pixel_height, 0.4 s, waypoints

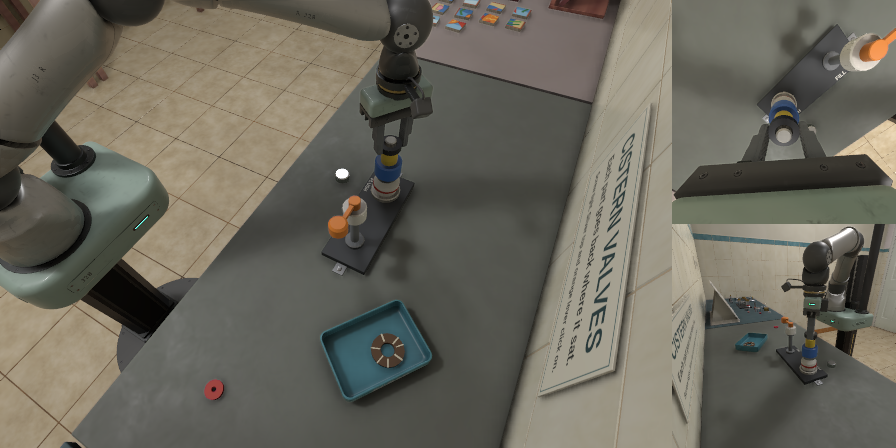R 82 486 502, 0 100 0, -93 0 -38, 41. Camera 646, -4 83 55, 100 4 0

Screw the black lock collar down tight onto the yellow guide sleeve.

R389142158500600500490
